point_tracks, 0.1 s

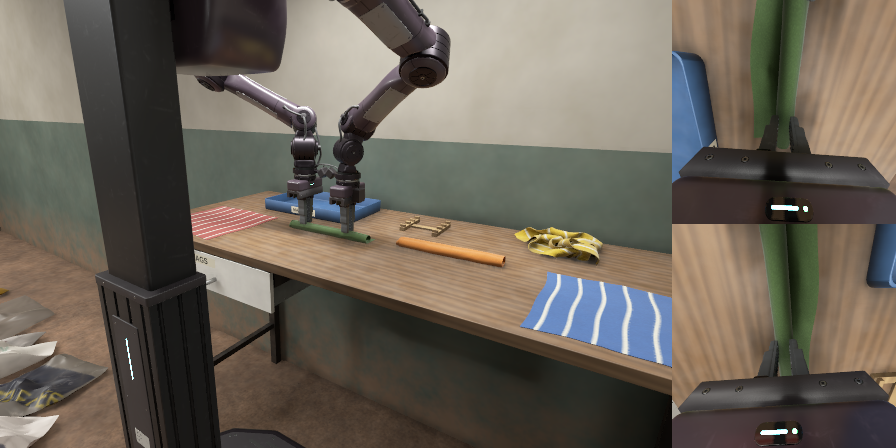R 32 9 1091, 0 96 28, 55 -23 80, 15. L -89 -15 1170, 0 96 28, -55 23 -80, 15. Base. Camera 1202, 0 -96 -28
0: (346.9, 183.5, 1.058)
1: (343.1, 227.8, 1.077)
2: (349.8, 224.8, 1.105)
10: (304.1, 177.9, 1.136)
11: (301.2, 219.3, 1.156)
12: (308.5, 216.7, 1.184)
base: (0.000, 0.000, 0.000)

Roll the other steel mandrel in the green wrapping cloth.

0: (348.5, 183.5, 1.064)
1: (344.8, 227.5, 1.084)
2: (351.4, 224.5, 1.112)
10: (306.1, 177.7, 1.143)
11: (303.2, 218.9, 1.163)
12: (310.3, 216.3, 1.190)
